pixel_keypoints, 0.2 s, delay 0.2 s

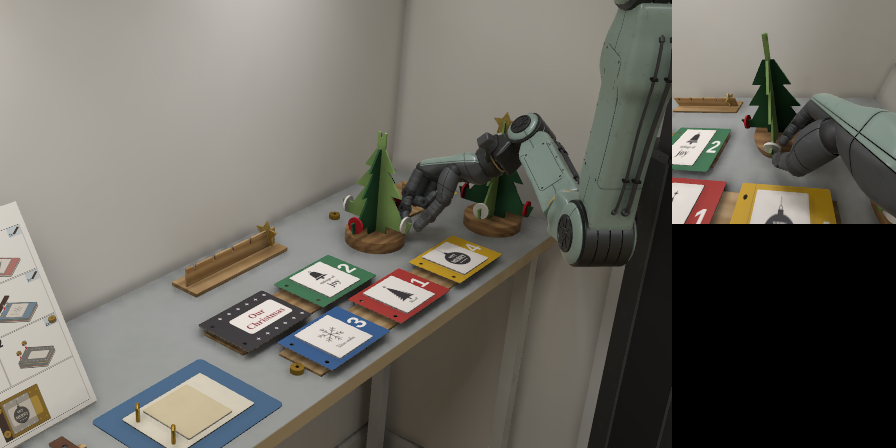R 145 -11 1846, -51 86 -1, -64 -37 68, 6, tips 19 38 149, 21 74 150, 8 52 85, -13 48 79. Camera 862, 5 -90 -44

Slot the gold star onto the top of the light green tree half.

R618379500590464501582458499t500499500i500500500m499500504r500500501
